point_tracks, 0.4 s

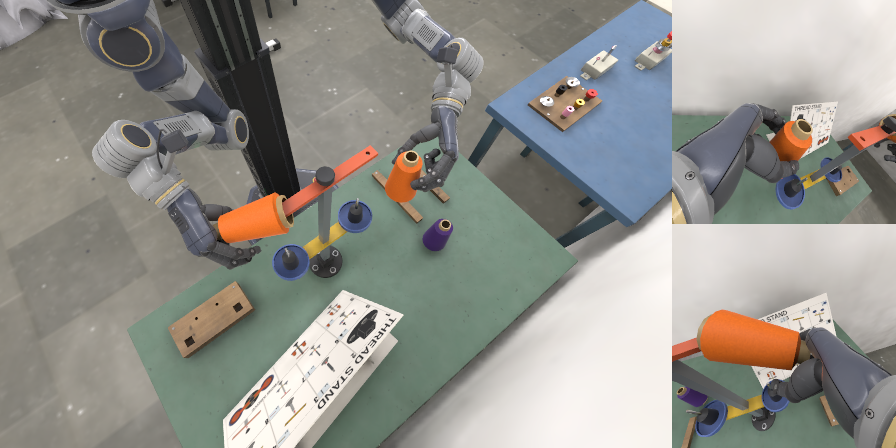R -154 26 592, 71 20 68, 11 92 -38, 32, tips 15 23 124, 24 70 126, 6 70 125, -10 40 66, -21 39 60. L 142 -103 646, -75 61 26, -52 -78 34, 47, tips 15 -16 124, 24 -77 125, 7 -78 125, -10 -43 56, -22 -42 51. Base. Camera 900, -1 -40 -92
0: (181.0, 224.4, 0.511)
1: (249.4, 224.0, 0.602)
2: (249.7, 251.1, 0.582)
3: (0.015, 0.023, 0.124)
4: (0.024, 0.070, 0.126)
5: (0.006, 0.070, 0.125)
6: (-0.010, 0.040, 0.066)
7: (-0.021, 0.039, 0.060)
10: (458.9, 128.6, 0.615)
11: (397.2, 158.5, 0.657)
12: (417.6, 183.2, 0.634)
13: (0.015, -0.016, 0.124)
14: (0.024, -0.077, 0.125)
15: (0.007, -0.078, 0.125)
16: (-0.010, -0.043, 0.056)
17: (-0.022, -0.042, 0.051)
base: (0.000, 0.000, 0.000)

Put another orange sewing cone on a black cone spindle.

0: (182.7, 223.4, 0.511)
1: (250.4, 223.3, 0.603)
2: (250.9, 250.3, 0.583)
5: (0.006, 0.071, 0.125)
10: (430.7, 130.3, 0.613)
11: (371.5, 159.8, 0.656)
12: (385.1, 179.8, 0.637)
13: (0.018, -0.055, 0.111)
14: (0.022, -0.058, 0.121)
15: (0.006, -0.056, 0.118)
